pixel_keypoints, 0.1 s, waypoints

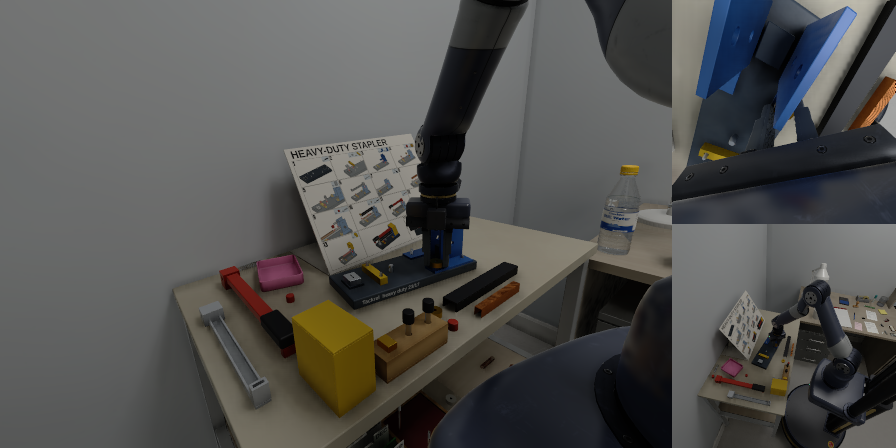R 199 70 619, 8 95 32, 93 4 -35, 24. Camera 318, -8 -95 -31

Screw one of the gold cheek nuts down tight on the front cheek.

R600463499595548500601554496
